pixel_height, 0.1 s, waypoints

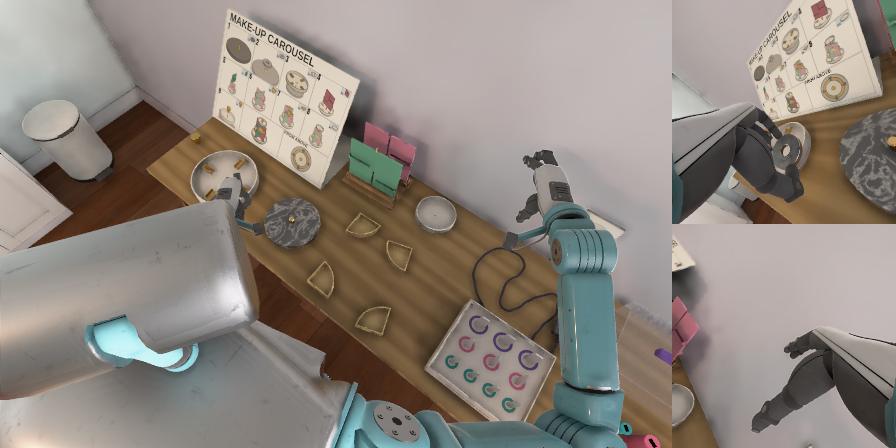R 379 622 415, 8 87 49, 14 -50 85, 96, tips 15 -12 123, 21 106 124, 4 106 125. L -236 831 514, 4 95 31, 11 31 -94, 30, tips 15 -16 110, 16 -77 111, 6 -45 63. Base. Camera 923, 1 88 47, 100 -1 0

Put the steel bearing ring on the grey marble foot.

R525188300500500500500t500500500i500500500 L253204082492500501496t501498500i500502500m500500500 B500500500
